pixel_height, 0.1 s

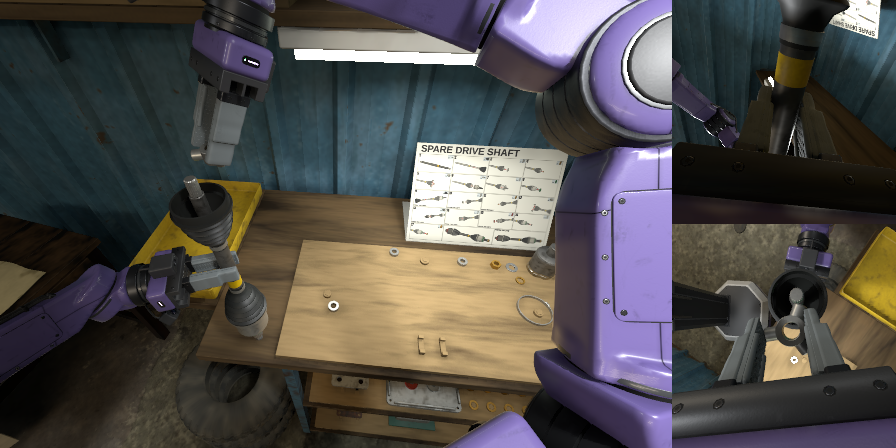R -150 190 324, -37 89 -28, -60 0 80, 39. L -184 423 319, 97 -1 25, -25 -1 97, 25. Base. Head -23 45. Camera 713, 0 71 71, 100 0 0

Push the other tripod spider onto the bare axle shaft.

R208147516501501501491 L230266289500500500490 B500500500 E500500
